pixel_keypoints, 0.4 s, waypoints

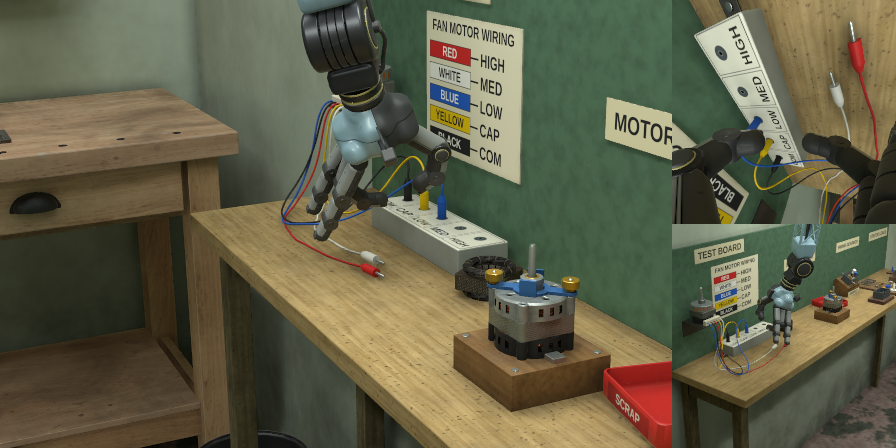R 93 -41 1592, 32 72 62, -94 34 8, 38, tips 0 -32 158, 30 123 159, 0 29 160, -30 125 157. Camera 522, -3 -96 -29

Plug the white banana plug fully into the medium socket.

R507347529555445513517474501t500500500i500502498m500500500r500500500
